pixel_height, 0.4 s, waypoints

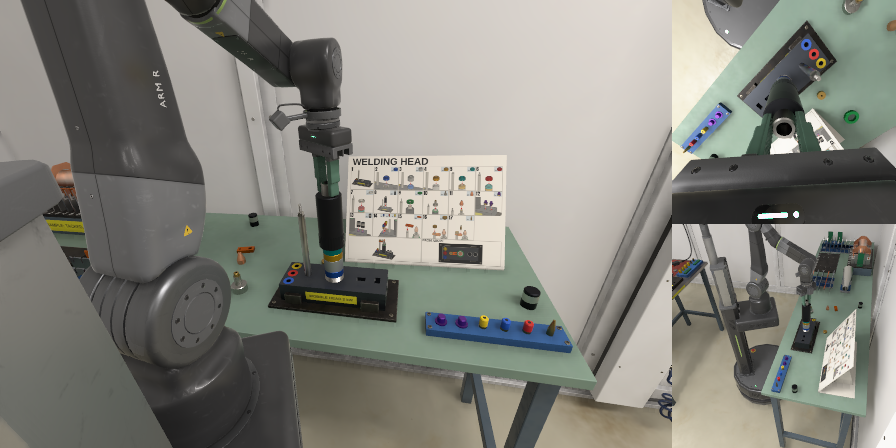R -30 223 588, 0 100 0, -63 0 78, 27. Base. Camera 504, -3 46 89, 100 6 0

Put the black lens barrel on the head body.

R328202246500500500488 B500500500
